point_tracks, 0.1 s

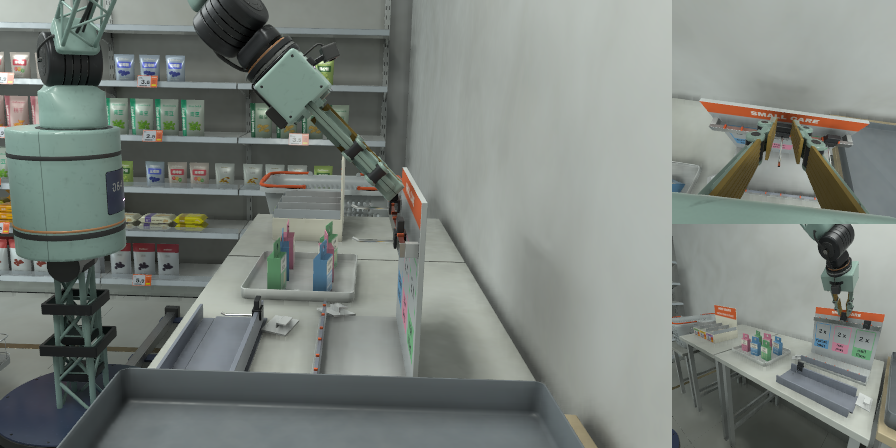R 78 -68 994, 69 71 14, -3 23 -97, 28. Base. Camera 458, 2 -97 -22
0: (331.4, 124.2, 0.977)
1: (383.8, 177.5, 1.018)
2: (385.2, 182.5, 0.971)
base: (0.000, 0.000, 0.000)

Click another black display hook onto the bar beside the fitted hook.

0: (332.0, 129.4, 0.979)
1: (384.3, 182.9, 1.015)
2: (385.5, 187.1, 0.977)
